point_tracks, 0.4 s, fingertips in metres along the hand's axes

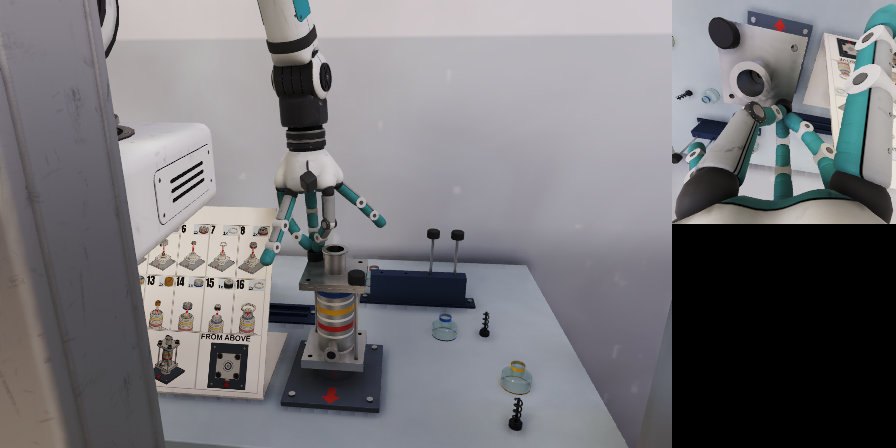R -36 29 809, 6 96 28, -63 -19 75, 3, tips 0 -9 146, 108 -35 133, 5 6 145, -8 8 147, -113 -37 129. Base. Camera 520, -1 -94 -34
0: (307.1, 166.6, 0.775)
1: (316.8, 242.5, 0.800)
2: (308.2, 239.4, 0.817)
3 thumb: (0.000, -0.009, 0.146)
4 index: (0.108, -0.035, 0.133)
5 middle: (0.005, 0.006, 0.145)
6 ring: (-0.008, 0.008, 0.147)
7 little: (-0.113, -0.037, 0.129)
base: (0.000, 0.000, 0.000)

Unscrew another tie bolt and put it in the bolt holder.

0: (306.7, 171.1, 0.775)
1: (320.9, 244.9, 0.808)
2: (304.0, 245.8, 0.809)
3 thumb: (0.000, -0.012, 0.147)
4 index: (0.113, -0.036, 0.129)
5 middle: (0.006, 0.011, 0.148)
6 ring: (-0.006, 0.009, 0.147)
7 little: (-0.113, -0.036, 0.129)
